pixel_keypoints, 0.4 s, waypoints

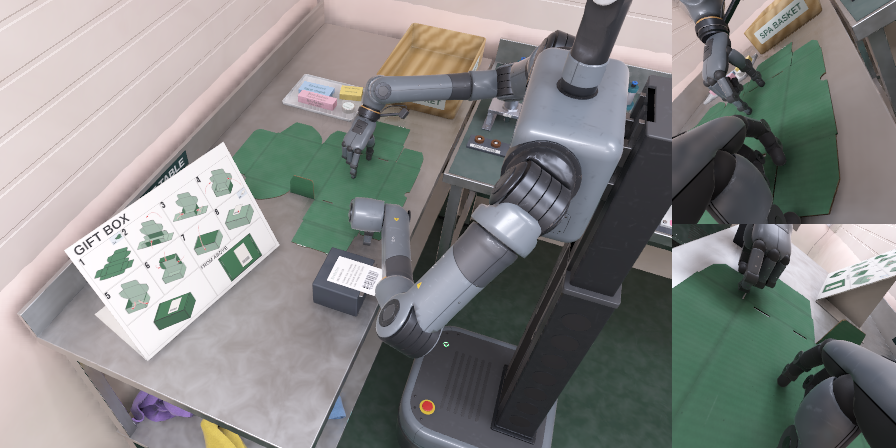R 68 -171 1622, -1 68 73, -60 58 -55, 50, tips 17 0 124, 27 89 125, 6 44 74, -13 41 66. L 80 13 1475, -1 61 79, 2 79 -61, 30, tips 17 -14 108, 27 -77 109, 6 -44 75, -13 -40 67. Base. Camera 1099, 0 -67 -74

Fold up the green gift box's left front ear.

R525366508531405508515426505t500500500i501504500m500500500r500500500 L532458500530511502529493498t501498500i501500500m500500500r500500500 B500500500
